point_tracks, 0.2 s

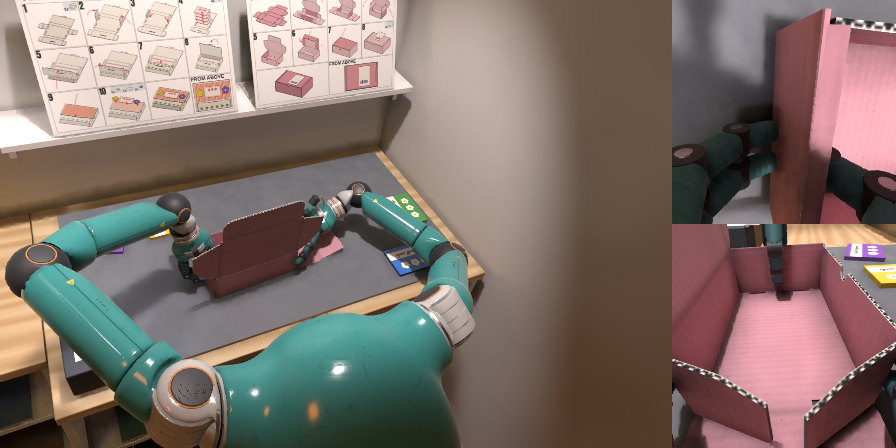R -137 42 1338, -84 51 -15, -50 -65 58, 126, tips 0 -82 142, 12 79 144, -12 77 145. L -319 115 1250, 9 62 78, 85 -45 27, 6, tips 0 12 143, 12 -11 145, -12 -11 144. Base. Camera 1024, 13 -71 -69
0: (321.5, 215.5, 1.357)
1: (295.4, 258.1, 1.296)
2: (270.8, 220.9, 1.381)
3: (0.000, -0.082, 0.142)
4: (0.012, 0.079, 0.144)
5: (-0.012, 0.077, 0.145)
10: (189.3, 240.9, 1.156)
11: (209.3, 267.6, 1.253)
12: (199.6, 272.7, 1.246)
13: (0.000, 0.012, 0.143)
14: (0.012, -0.011, 0.145)
15: (-0.012, -0.011, 0.144)
base: (0.000, 0.000, 0.000)

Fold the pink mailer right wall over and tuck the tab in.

0: (321.5, 215.5, 1.357)
1: (295.2, 258.0, 1.296)
2: (270.7, 220.9, 1.381)
3: (0.000, -0.078, 0.144)
4: (0.012, 0.076, 0.145)
5: (-0.012, 0.074, 0.146)
10: (188.9, 241.0, 1.155)
11: (208.0, 268.1, 1.251)
12: (200.3, 272.1, 1.246)
13: (0.000, 0.002, 0.139)
14: (0.012, -0.003, 0.142)
15: (-0.012, -0.003, 0.141)
